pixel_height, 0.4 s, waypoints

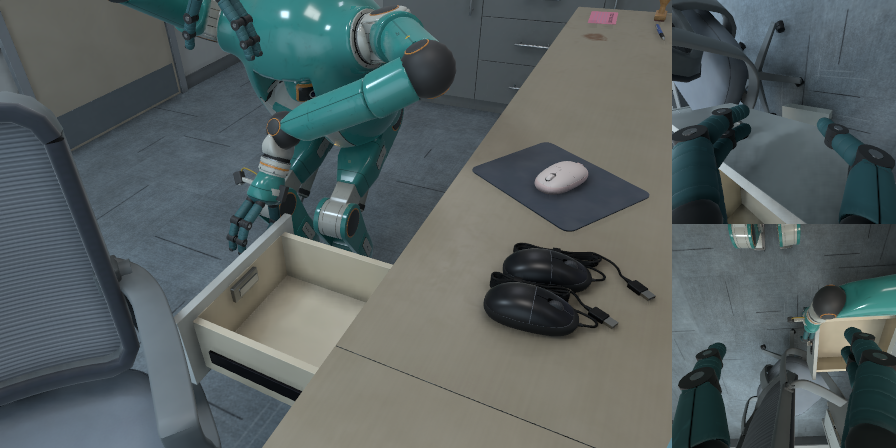R -228 303 988, 0 100 0, 87 0 -49, 126, tips 0 -75 146, 12 74 147, -12 74 147. L -207 659 858, -34 84 -42, 42 54 73, 75, tips 0 46 146, 12 -46 147, -12 -45 147. Camera 740, -4 58 81, 100 6 0

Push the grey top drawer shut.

R219045437 L254243082500500499501t500501500i500500500m500499500
